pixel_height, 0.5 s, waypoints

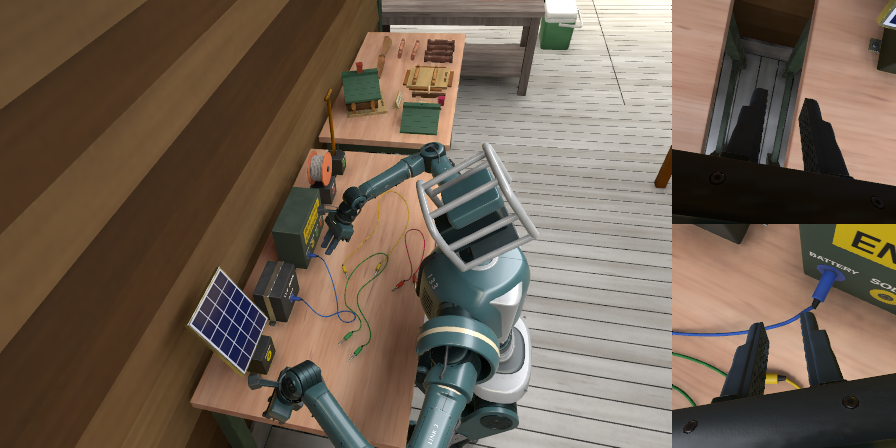R -141 1201 1134, -51 83 -23, -40 1 92, 27. L -260 1114 539, -51 85 13, 25 1 97, 27. Base. Camera 1298, -6 69 72, 100 9 0

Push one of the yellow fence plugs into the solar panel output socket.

R331247098499457501519 L269406184 B500500500
